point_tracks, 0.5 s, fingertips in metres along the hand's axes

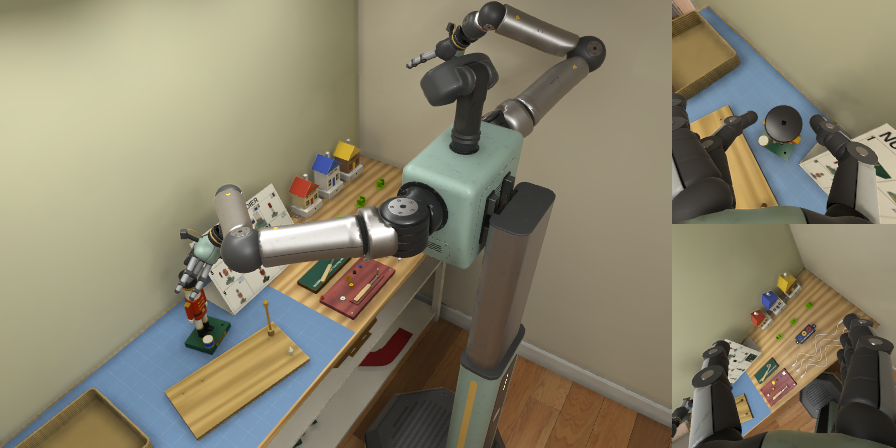R 310 -506 1746, -41 31 86, 91 10 40, 126, tips 0 -75 145, 23 74 147, 0 74 147, -23 74 147. L -431 134 1540, -67 62 40, -11 -63 77, 61, tips 0 40 145, 23 -102 129, 0 -39 146, -23 -102 129. Base. Camera 1366, -4 -77 -64
0: (451.5, 47.1, 1.643)
1: (410.6, 63.8, 1.717)
2: (448.2, 73.4, 1.775)
3 thumb: (0.000, -0.075, 0.145)
4 index: (0.023, 0.074, 0.147)
5 middle: (0.000, 0.074, 0.147)
6 ring: (-0.023, 0.074, 0.147)
10: (209.8, 244.3, 1.492)
11: (187.2, 259.8, 1.571)
12: (184.3, 279.3, 1.509)
13 thumb: (0.000, 0.040, 0.145)
14 index: (0.023, -0.102, 0.129)
15 middle: (0.000, -0.039, 0.146)
16 ring: (-0.023, -0.102, 0.129)
base: (0.000, 0.000, 0.000)

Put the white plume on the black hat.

0: (451.6, 47.1, 1.643)
1: (410.7, 63.8, 1.717)
2: (448.2, 73.4, 1.775)
10: (208.8, 240.0, 1.482)
11: (186.1, 255.9, 1.562)
12: (183.2, 275.3, 1.499)
